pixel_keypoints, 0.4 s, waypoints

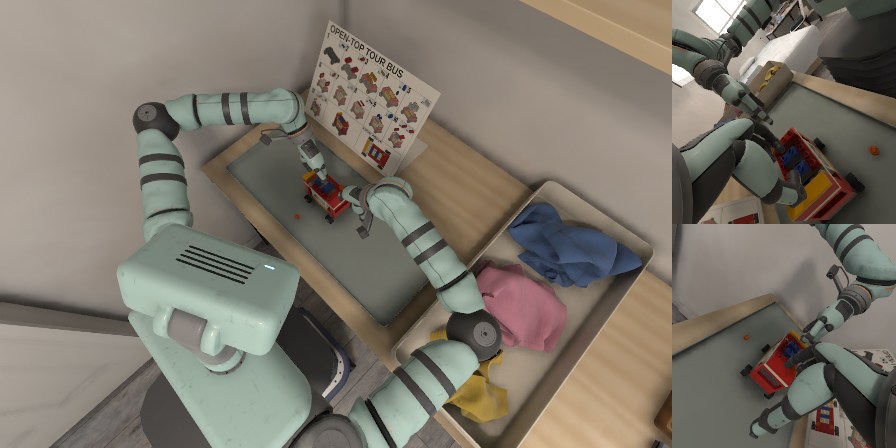R 42 -38 823, 4 39 92, -68 -67 31, 53, tips 13 -5 105, 13 84 105, 5 36 62. L -56 -134 870, 5 39 92, -68 -67 31, 17, tips 15 -18 93, 14 -58 91, 5 -37 62. Base. Camera 897, -4 -39 -92

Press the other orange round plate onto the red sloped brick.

R535487440544532446520499451t500501501i500501501m500500500 L456419521460449516466459519t500497498i500500500m500500499
